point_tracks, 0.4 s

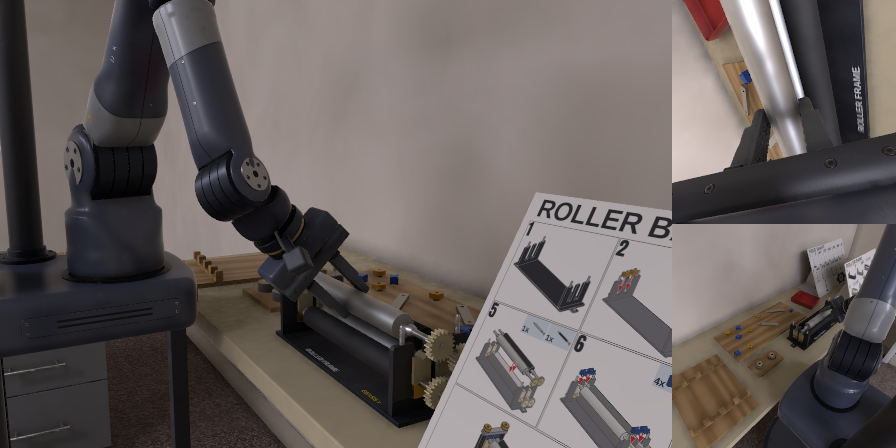R 18 98 810, 62 64 46, -62 76 -21, 32. Base. Camera 337, 0 -99 -17
0: (289.9, 240.0, 0.754)
1: (360.1, 281.1, 0.816)
2: (336.3, 311.2, 0.805)
base: (0.000, 0.000, 0.000)

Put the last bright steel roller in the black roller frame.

0: (289.6, 246.1, 0.756)
1: (357.1, 289.9, 0.816)
2: (339.0, 313.0, 0.808)
